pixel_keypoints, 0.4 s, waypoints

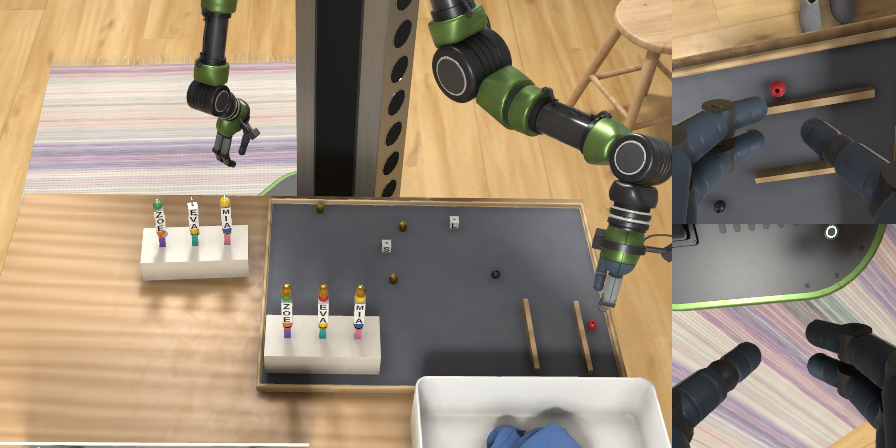R -243 -167 2338, -3 68 73, -62 56 -55, 27, tips 0 -23 145, 12 22 147, -12 22 147. L 424 109 1522, -1 68 73, -27 70 -66, 21, tips 0 19 146, 12 -19 147, -12 -19 147. Base. Camera 2102, 2 -68 -73

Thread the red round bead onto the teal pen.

R397339500405389499394402501t500500500i500500500m500500500 L778545520761632520762607518t500500500i500500500m500500500 B500500500
